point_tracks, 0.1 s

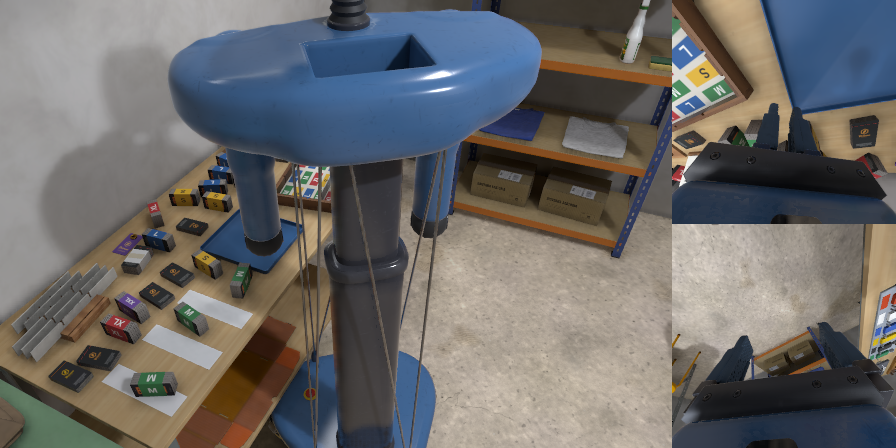R 303 -196 1638, 8 53 84, -74 -54 41, 94. L -261 -101 1624, 0 65 76, -80 46 -40, 18. Base. Camera 1040, -3 -77 -63
0: (433.9, 135.5, 1.537)
1: (445.9, 169.9, 1.615)
2: (416.5, 152.3, 1.661)
10: (247.0, 162.4, 1.533)
11: (246.6, 193.4, 1.617)
12: (257.1, 188.1, 1.632)
base: (0.000, 0.000, 0.000)

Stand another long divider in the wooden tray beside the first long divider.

10: (228.3, 170.7, 1.501)
11: (228.2, 202.9, 1.581)
12: (236.8, 195.8, 1.602)
